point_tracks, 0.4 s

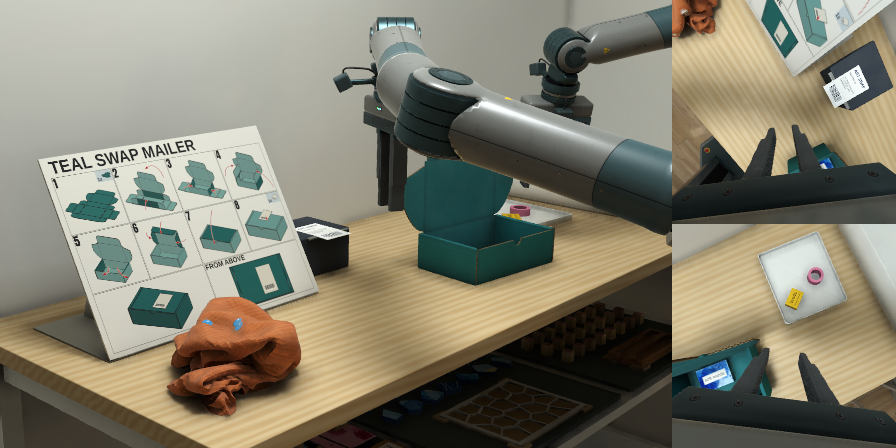R 395 -85 1990, -9 88 46, 97 -1 23, 54. L 89 -38 1681, -1 97 26, -38 -24 89, 30. Base. Camera 554, 1 -97 -26
0: (552.0, 120.8, 1.935)
1: (522.3, 178.8, 1.982)
2: (557.9, 178.6, 1.998)
10: (391.7, 126.7, 1.650)
11: (383.3, 196.4, 1.704)
12: (396.5, 203.3, 1.659)
base: (0.000, 0.000, 0.000)

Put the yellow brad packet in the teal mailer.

0: (527.1, 129.8, 2.069)
1: (504.3, 185.4, 2.117)
2: (540.5, 186.2, 2.115)
10: (391.4, 126.8, 1.651)
11: (383.1, 196.5, 1.704)
12: (396.2, 203.4, 1.660)
